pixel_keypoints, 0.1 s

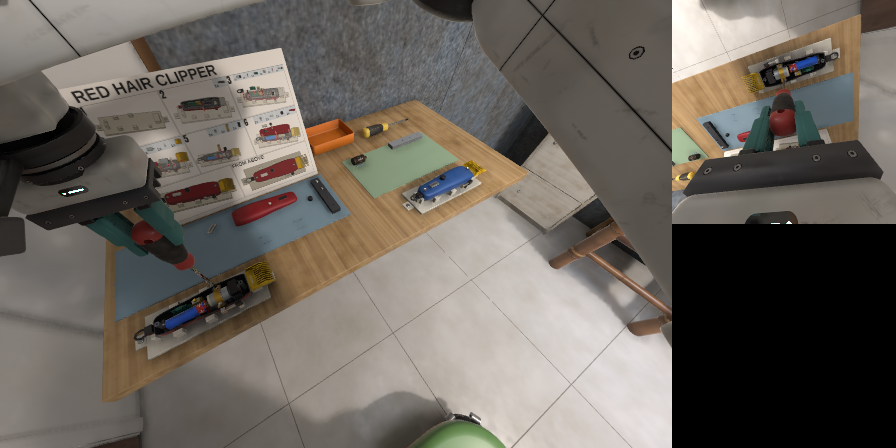R -231 17 292, 0 59 81, -92 32 -23, 31. Base. Head -28 54. Camera 1303, 0 -58 -81

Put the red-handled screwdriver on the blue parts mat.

R224396467336506475300522482 B500500500
